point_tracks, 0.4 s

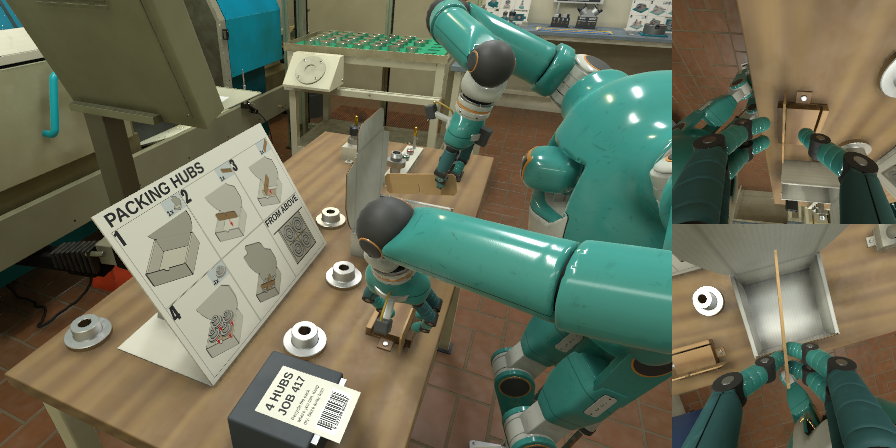R 211 -86 862, -17 73 66, 59 -46 66, 0, tips 0 -6 145, 12 8 147, -12 9 147. L 107 143 691, 20 59 78, -91 -18 38, 30, tips 0 24 146, 12 -23 147, -12 -23 147. Base. Camera 1422, 1 -85 -52
0: (464.6, 125.3, 0.783)
1: (440.2, 181.2, 0.856)
2: (444.6, 177.1, 0.869)
3: (0.000, -0.006, 0.145)
4: (0.012, 0.008, 0.147)
5: (-0.012, 0.009, 0.147)
10: (395.6, 276.0, 0.597)
11: (387.6, 309.9, 0.700)
12: (418.6, 318.3, 0.681)
13: (0.000, 0.024, 0.146)
14: (0.012, -0.023, 0.147)
15: (-0.012, -0.023, 0.147)
base: (0.000, 0.000, 0.000)

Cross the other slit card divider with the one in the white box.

0: (478.8, 137.5, 0.799)
1: (440.1, 184.9, 0.872)
2: (442.4, 180.3, 0.887)
3: (0.000, 0.007, 0.139)
4: (0.012, -0.001, 0.142)
5: (-0.012, -0.001, 0.142)
10: (395.4, 275.8, 0.597)
11: (387.5, 309.7, 0.700)
12: (418.4, 318.0, 0.681)
13: (0.000, 0.025, 0.146)
